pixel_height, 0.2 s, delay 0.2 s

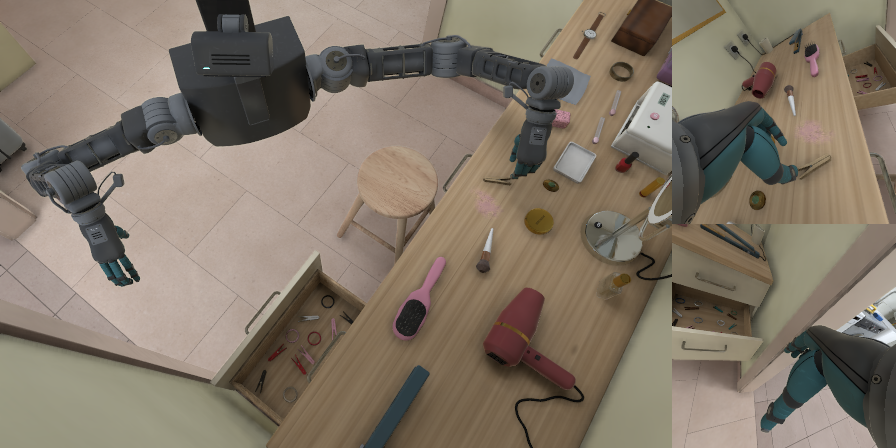R -510 987 349, 0 100 0, 34 0 -94, 96, tips 15 -12 123, 21 106 124, 4 106 125, -13 107 122. L 435 988 583, -1 100 0, 12 0 99, 22, tips 15 -20 124, 16 -70 124, 6 -44 73, -10 -41 65. Base. Camera 1489, -2 92 40, 100 2 0

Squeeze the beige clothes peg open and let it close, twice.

R128255501500500500500 L512170466500501500501t499499500i499497501m500500501r500500500 B500500500
